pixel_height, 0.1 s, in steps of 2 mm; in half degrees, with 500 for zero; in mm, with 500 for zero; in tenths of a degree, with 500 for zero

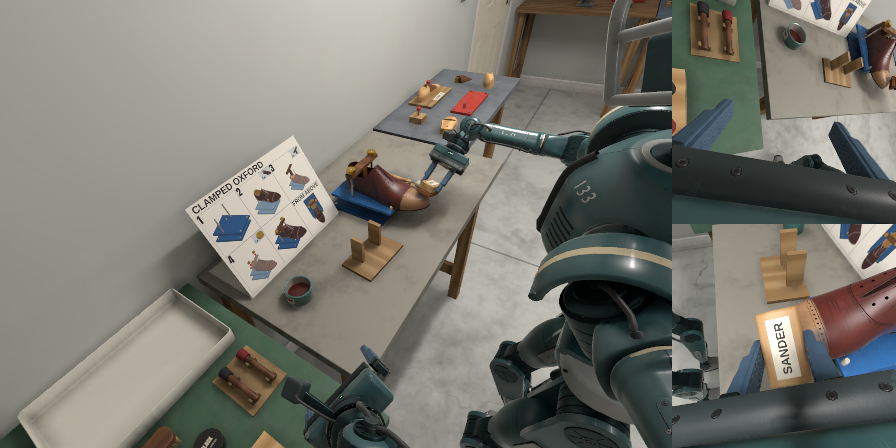R 235 669 900, -62 59 -52, -73 -19 66, 43. L -44 557 252, -17 68 71, 75 -38 55, 110. Base. Camera 1634, -6 66 74, 100 9 0

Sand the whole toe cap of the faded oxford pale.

R429183483497497495490 L340380539 B500500500
